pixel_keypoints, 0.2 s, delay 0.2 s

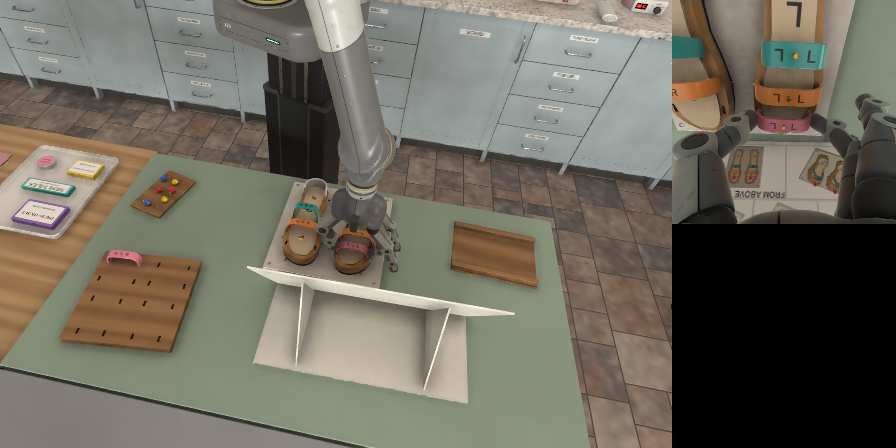R 38 51 1001, -6 67 74, 98 18 -9, 64, tips 0 -45 175, 30 96 176, 0 42 178, -30 95 176. Base. Camera 847, 6 -66 -75

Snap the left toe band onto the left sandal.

R521482508501532507530541508t500530492i500500500m500456485r500499501 B500500500
